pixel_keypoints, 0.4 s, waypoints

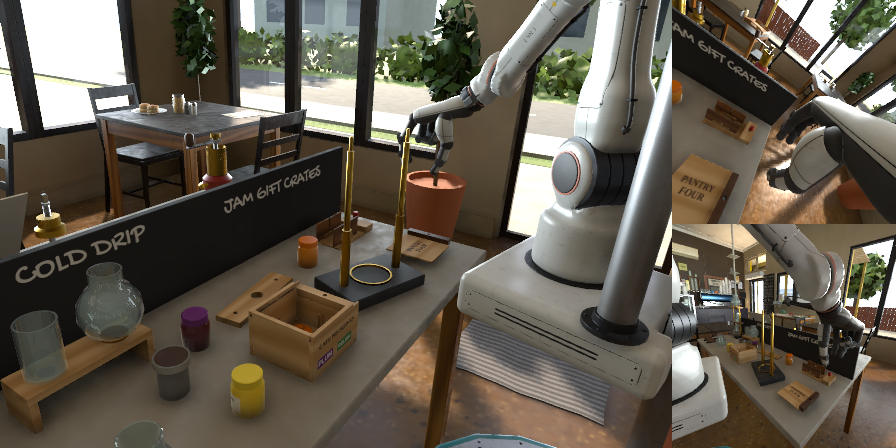R 219 -160 1296, -16 87 46, -79 -39 48, 59, tips 21 24 177, 34 102 178, 9 106 178, -14 57 94, -30 56 85. Base. Camera 1322, 4 -92 -38

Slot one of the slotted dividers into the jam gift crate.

R558362507555432514538421502t500517500i500490500m500487500r500500500l500500500 B500500500
